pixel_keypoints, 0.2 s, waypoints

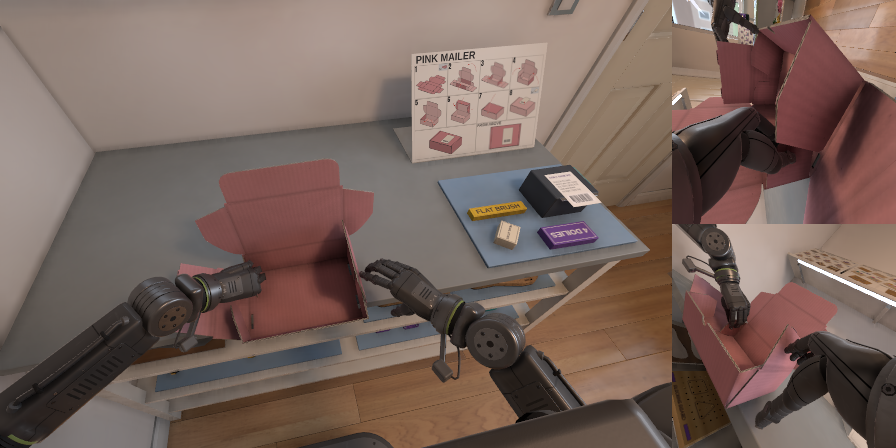R 84 130 577, -45 20 87, -59 -80 -13, 81, tips 12 -8 104, 18 90 104, 3 86 105, -11 87 102, -23 85 87. L -177 122 646, -6 1 100, -98 17 -6, 0, tips 13 -34 104, 18 -44 106, 4 -43 105, -10 -41 102, -24 -40 92. Base. Head -11 50. Camera 623, 0 -64 -77

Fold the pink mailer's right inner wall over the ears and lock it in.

R574615492549643494519579502t500498499i501502500m500502500r500502500l500502499 L402617513412590510421588510t506470483i498521489m500505498r500503498l500500500 B500500500
